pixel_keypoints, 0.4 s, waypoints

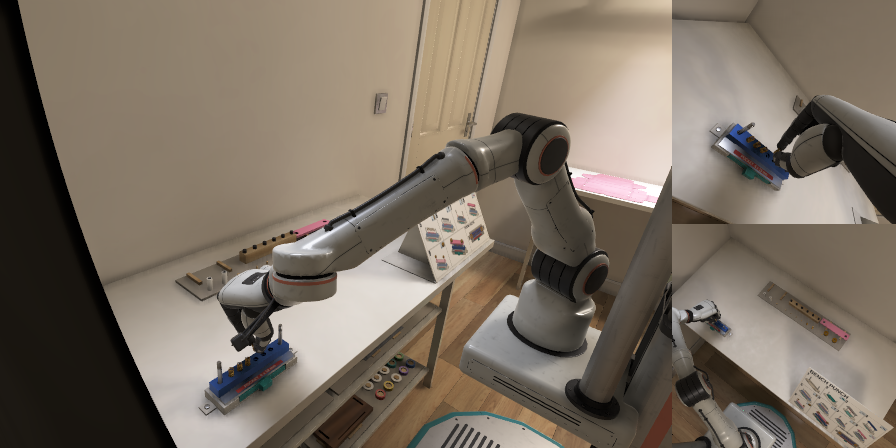R -155 221 754, 1 78 62, -77 -39 51, 0, tips 21 53 176, 23 79 178, 9 64 89, -14 61 80, -31 60 72. Base. Camera 1406, 7 -91 -41

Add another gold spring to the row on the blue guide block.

R408622508422689505414678509t501509497i502491497m500500500r500500500l501500500 B500500500
